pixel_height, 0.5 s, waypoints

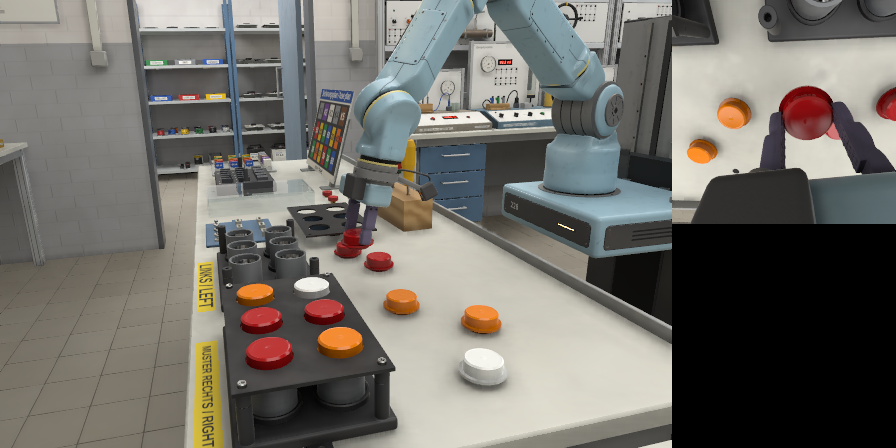R 38 243 760, -19 98 -8, -41 -1 91, 43. Base. Camera 335, -1 28 96, 100 3 0

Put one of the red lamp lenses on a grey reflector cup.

R279225104499502499492 B500500500
